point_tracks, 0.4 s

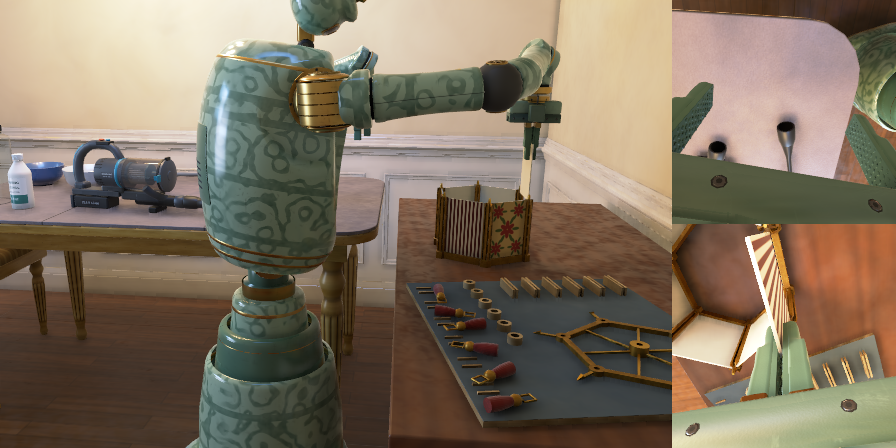R 443 -159 1390, -1 97 25, 99 4 -11, 1. L 80 -269 1815, 0 97 25, -28 24 -93, 110. Base. Camera 435, 1 -97 -25
0: (533.6, 99.9, 1.360)
1: (524.0, 153.3, 1.392)
2: (533.7, 153.5, 1.389)
10: (362.0, 91.9, 1.785)
11: (356.3, 135.3, 1.754)
12: (366.6, 130.9, 1.875)
base: (0.000, 0.000, 0.000)

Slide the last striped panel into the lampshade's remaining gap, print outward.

0: (532.3, 106.9, 1.364)
1: (523.4, 159.9, 1.396)
2: (532.3, 160.1, 1.394)
